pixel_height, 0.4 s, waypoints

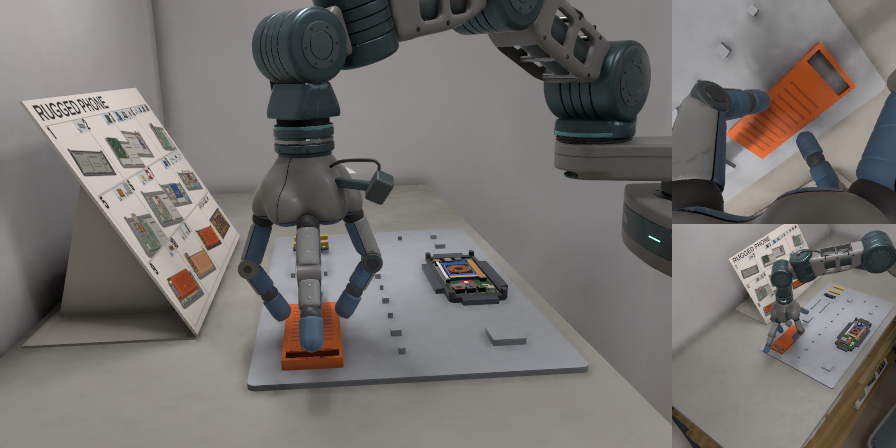R -35 242 628, 0 100 0, -100 0 -3, 46, tips 0 -32 158, 124 0 138, 0 33 157, -124 0 138. Camera 286, -1 24 97, 100 4 0

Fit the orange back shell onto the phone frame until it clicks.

R313312033500500500500t500500500i500500500m500500500r500500500
